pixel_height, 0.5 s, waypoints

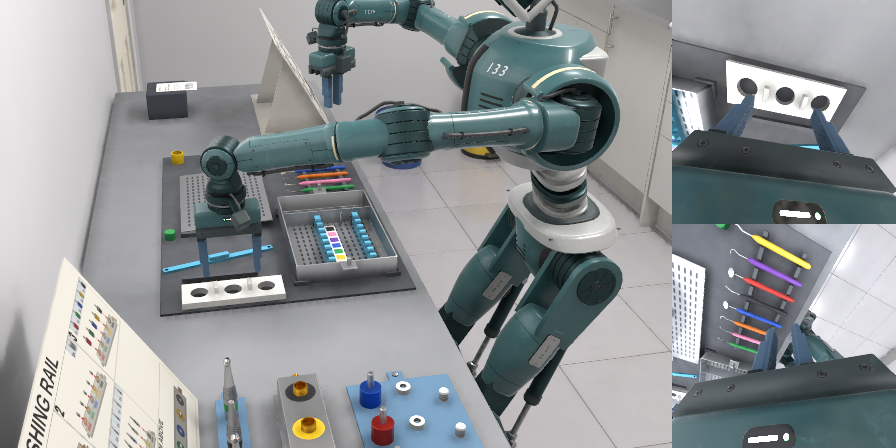R -13 615 1822, 0 100 -1, 68 1 73, 20. L -191 722 1235, 0 100 1, -98 1 -18, 79. Base. Camera 785, 0 46 89, 100 1 0

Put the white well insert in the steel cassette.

R331098172501498500500 L230268059 B500500500
